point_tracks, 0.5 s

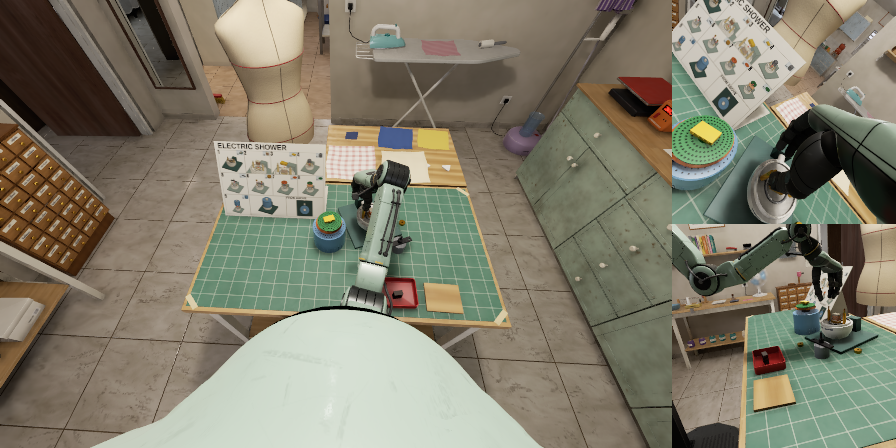R 93 -82 933, 1 58 82, -30 -78 55, 36, tips 20 28 149, 31 84 150, 9 83 150, -13 49 79. Camera 1750, 0 -58 -81
0: (364.2, 175.2, 0.835)
1: (364.3, 205.8, 0.917)
2: (358.6, 194.1, 0.948)
3: (0.020, 0.028, 0.149)
4: (0.031, 0.084, 0.150)
5: (0.009, 0.083, 0.150)
6: (-0.013, 0.049, 0.079)

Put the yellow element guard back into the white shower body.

0: (331.9, 180.5, 0.796)
1: (334.8, 212.0, 0.878)
2: (329.8, 199.8, 0.909)
3: (0.020, 0.029, 0.149)
